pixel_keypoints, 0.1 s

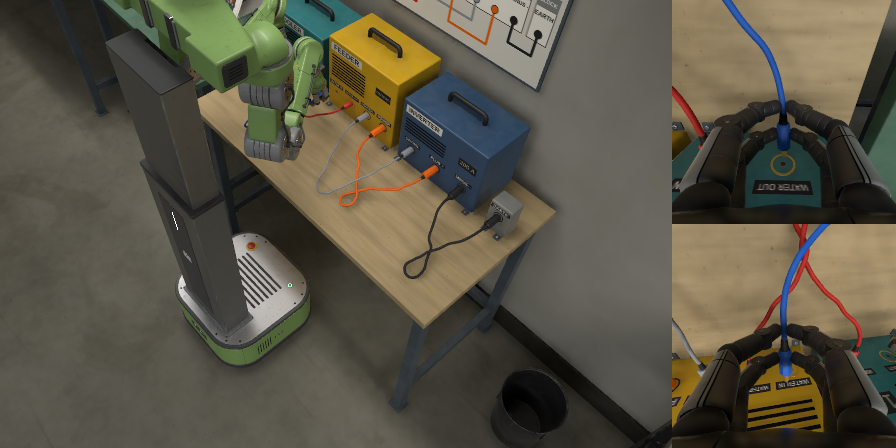R -73 -431 2035, 5 37 93, -66 -68 31, 3, tips 19 -9 147, 18 10 147, -18 14 145, -18 -12 146. L -210 -587 2206, 0 58 81, -66 -61 44, 2, tips 18 8 148, 18 -10 146, -18 -13 146, -18 13 146. Base. Camera 2337, 1 -59 -81

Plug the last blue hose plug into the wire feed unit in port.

R475280500479314501477310499t500533477i500456467m500459473r500541471 L441224499442262498444265500t500466477i500544469m500542471r500458471 B500500500
